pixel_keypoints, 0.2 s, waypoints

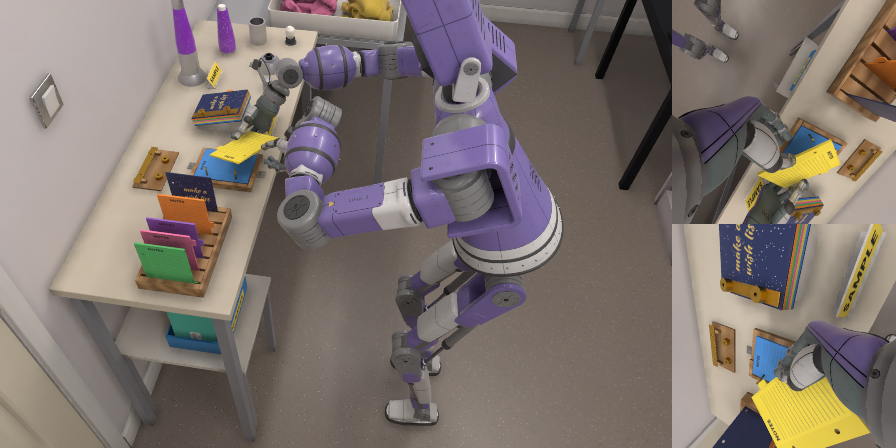R -269 -236 1601, -62 71 -34, -12 34 93, 0, tips 12 43 122, 21 43 123, 3 52 127, -13 45 121. L -172 -177 1500, -81 -13 57, -24 -81 -53, 22, tips 15 -28 125, 24 -66 126, 6 -66 125, -10 -41 66. Base. Camera 2012, 2 -64 -77

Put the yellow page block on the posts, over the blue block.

R429327500400366500400372500t507528485i497485491m502480488r501500500 L466397511426379510432404511t500500500i500500500m500500500r500500500
